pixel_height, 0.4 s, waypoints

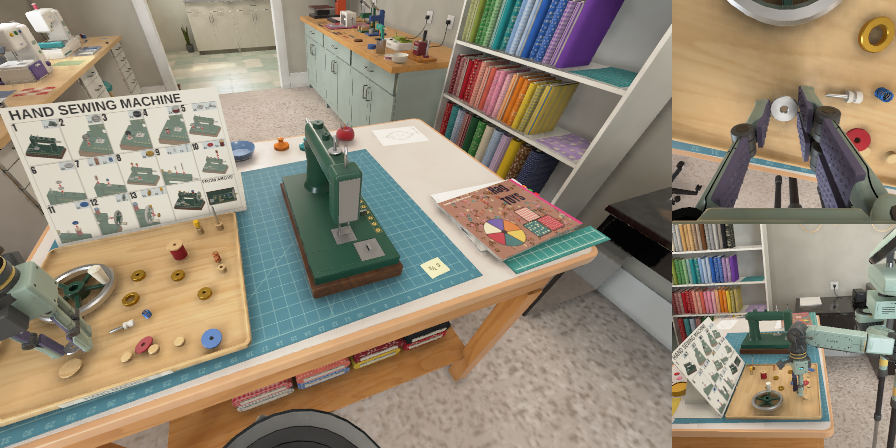R -422 433 193, 0 100 1, 82 0 57, 26. Base. Head -17 43. Camera 481, 0 68 73, 100 0 0

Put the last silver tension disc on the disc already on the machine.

R100332071500500500499 B500500500
